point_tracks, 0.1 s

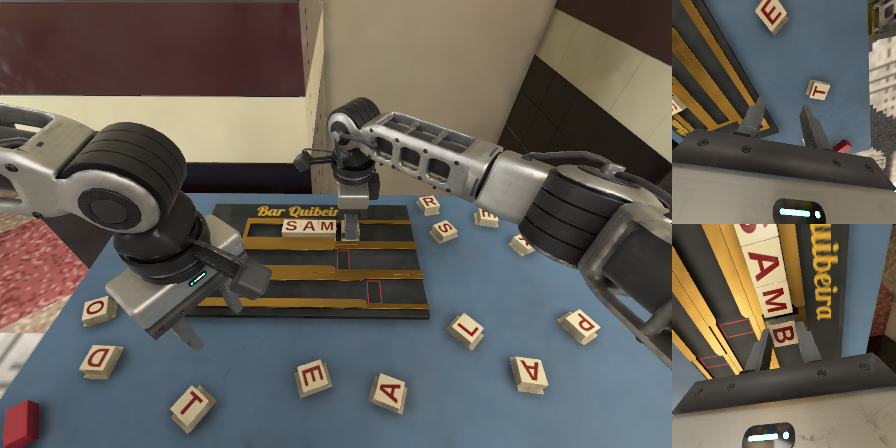R 27 3 598, 0 70 72, 0 -72 70, 33. L -145 113 371, 0 70 72, -60 58 -56, 48. Base. Head 0 46. Camera 467, 0 -70 -72
0: (351.6, 173.5, 0.512)
1: (349.8, 234.7, 0.580)
2: (349.0, 214.7, 0.617)
10: (175.5, 255.6, 0.285)
11: (187.9, 341.4, 0.352)
12: (234.8, 298.5, 0.390)
base: (0.000, 0.000, 0.000)
head: (0.000, 0.801)

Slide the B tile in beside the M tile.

0: (345.8, 174.1, 0.514)
1: (344.6, 232.8, 0.586)
2: (344.2, 217.0, 0.615)
10: (175.7, 255.3, 0.285)
11: (188.1, 341.0, 0.352)
12: (234.9, 298.2, 0.390)
